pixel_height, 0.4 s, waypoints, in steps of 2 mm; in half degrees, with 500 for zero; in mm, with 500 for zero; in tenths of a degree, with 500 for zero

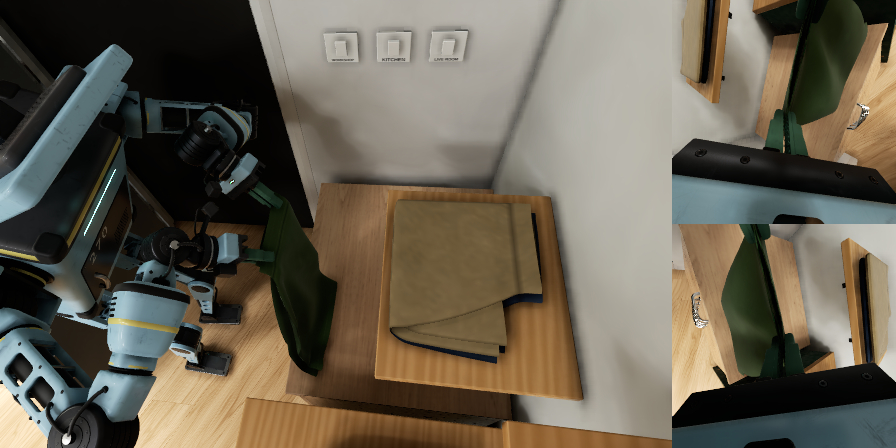R -227 764 383, 69 69 21, 71 -70 -8, 5. L -218 760 516, 65 69 -30, -71 70 7, 4. Base. Camera 1817, -9 86 51, 99 10 0

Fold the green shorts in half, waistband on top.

R279252542500500495495 L287196544500500496496
